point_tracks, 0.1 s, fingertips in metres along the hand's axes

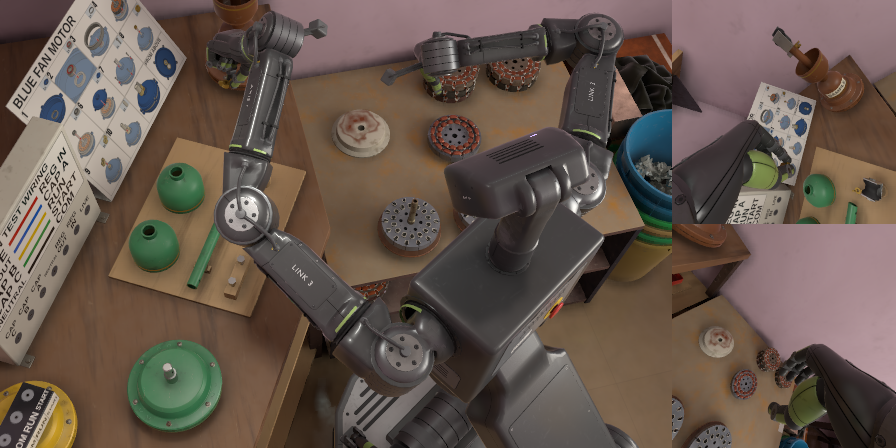R 207 -307 1681, 27 43 86, -23 -84 49, 41, tips 15 19 124, 21 75 126, 4 75 125, -12 76 122, -27 78 109. L -190 -267 1455, -27 59 76, 56 74 -37, 0, tips 15 -40 125, 17 -55 126, 7 -44 68, -10 -41 60, -21 -40 54. Base. Camera 1433, 3 -51 -86
0: (422.3, 43.1, 1.578)
1: (436.7, 89.2, 1.666)
2: (428.2, 67.6, 1.696)
3 thumb: (0.015, 0.019, 0.124)
4 index: (0.021, 0.075, 0.126)
5 middle: (0.004, 0.075, 0.125)
6 ring: (-0.012, 0.076, 0.122)
7 little: (-0.027, 0.078, 0.109)
10: (243.5, 27.2, 1.364)
11: (234.3, 81.6, 1.452)
12: (228.8, 74.2, 1.459)
13 thumb: (0.015, -0.040, 0.125)
14 index: (0.017, -0.055, 0.126)
15 middle: (0.007, -0.044, 0.068)
16 ring: (-0.010, -0.041, 0.060)
17 little: (-0.021, -0.040, 0.054)
base: (0.000, 0.000, 0.000)

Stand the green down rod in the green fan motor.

0: (422.2, 43.1, 1.578)
1: (436.6, 89.3, 1.666)
2: (428.1, 67.6, 1.696)
4 index: (0.021, 0.075, 0.125)
6 ring: (-0.012, 0.077, 0.122)
7 little: (-0.027, 0.079, 0.109)
10: (257.8, 17.5, 1.323)
11: (235.4, 69.9, 1.408)
12: (233.2, 61.3, 1.417)
13 thumb: (0.016, -0.046, 0.123)
14 index: (0.018, -0.049, 0.124)
base: (0.000, 0.000, -0.001)
